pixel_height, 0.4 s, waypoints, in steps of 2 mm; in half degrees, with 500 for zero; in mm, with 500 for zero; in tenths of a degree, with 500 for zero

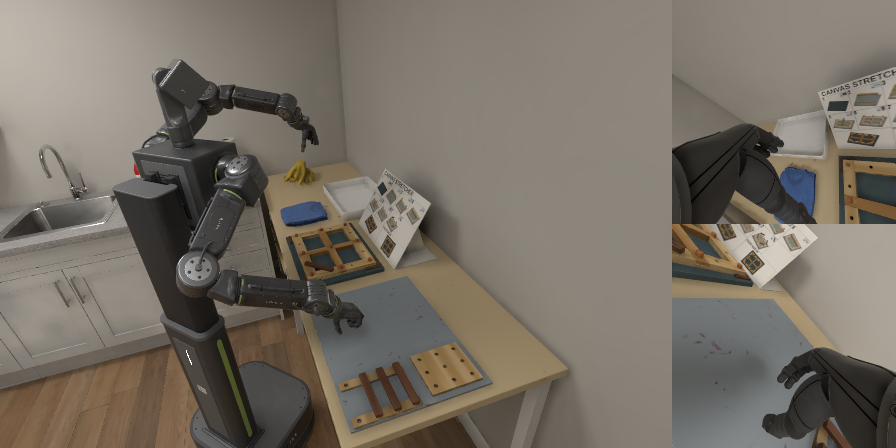R -31 778 772, -1 100 0, 86 1 51, 40, tips 13 13 104, 20 65 106, 6 66 105, -8 34 56, -18 32 50. L -141 405 1406, 0 100 0, -51 0 -86, 81, tips 13 10 103, 18 -89 104, 3 -90 105, -11 -90 102, -24 -88 86. Base. Camera 1682, -4 48 88, 100 8 0

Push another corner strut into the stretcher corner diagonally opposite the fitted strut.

R368380443500528499501t500500500m500500500r500500500l500500500 L309145639500500500500 B500500500
